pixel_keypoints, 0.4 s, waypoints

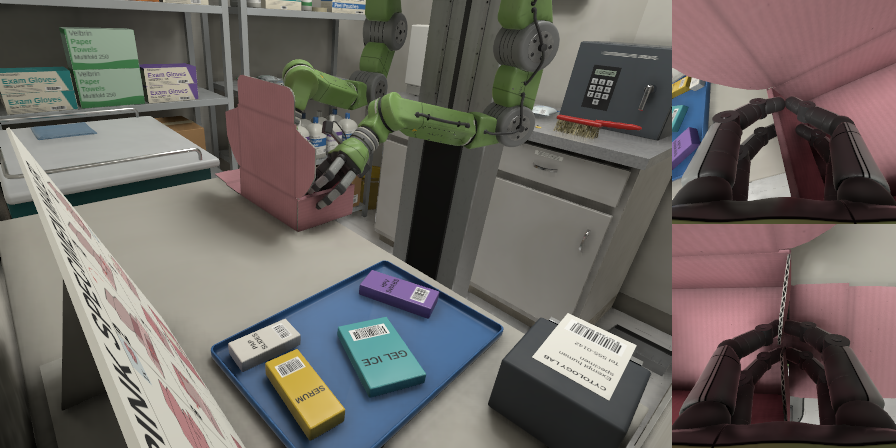R -167 -108 1005, -32 94 12, -68 -32 66, 0, tips 19 -7 146, 18 6 144, -18 7 145, -18 -5 145. L -45 -55 831, -64 73 -23, -41 -6 91, 0, tips 18 8 145, 18 -7 142, -18 -9 146, -18 22 145. Base. Camera 1279, 5 -89 -46

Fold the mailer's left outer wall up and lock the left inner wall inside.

R447373508435444510430441510t499523486i500468480m500467479r500533478 L514399500475460500479461500t500491496i500506497m500517491r500487495 B500500500
